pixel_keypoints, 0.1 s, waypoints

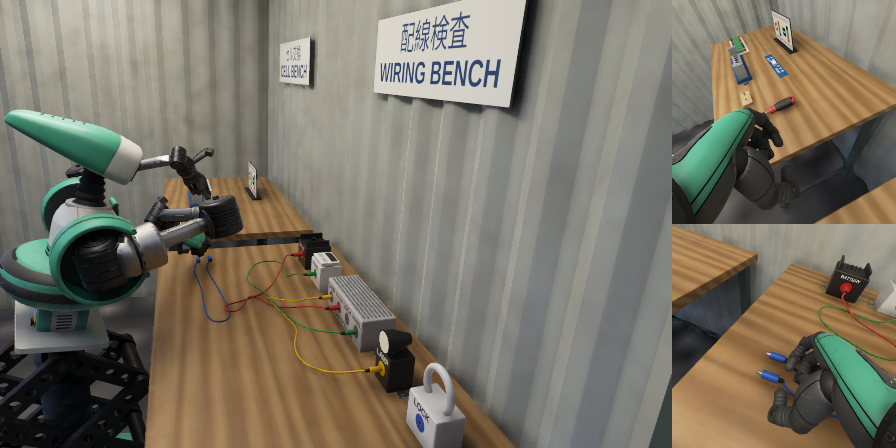R -480 100 1557, -19 74 65, 93 -7 35, 14, tips 17 26 106, 17 67 107, 6 43 74, -10 40 66, -21 39 59. L -471 -94 1730, 37 85 37, 23 30 -92, 15, tips 17 -26 107, 17 -68 108, 6 -44 74, -10 -40 66, -21 -39 59. Base. Camera 625, 5 -95 -30

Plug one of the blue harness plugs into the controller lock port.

R357505501351544500365543503i500500500m500500499r500500500l500500500 L359418499374464497374458503t500500500i500500500m500500500r500501500l500500500 B499500501
